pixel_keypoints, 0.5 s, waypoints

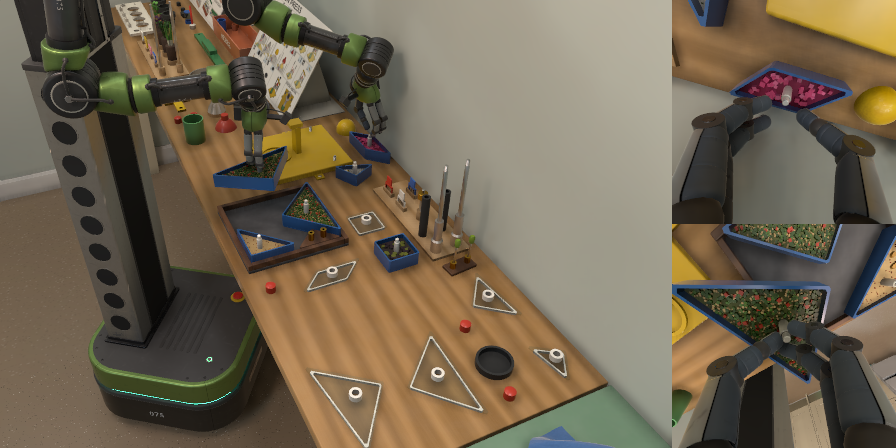R -188 -152 1529, -3 84 55, -5 55 -84, 0, tips 0 -9 144, 12 12 147, -12 1 144. L 97 -264 1771, 17 78 61, -56 -43 71, 26, tips 0 22 145, 12 -21 147, -12 -21 147. Base. Camera 1774, 0 -78 -62

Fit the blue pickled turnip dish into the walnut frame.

R428358500431423500428429500t500508496i500488495m500498500 L528296500528350502540360498t500500500i500499500m500500500 B500500500
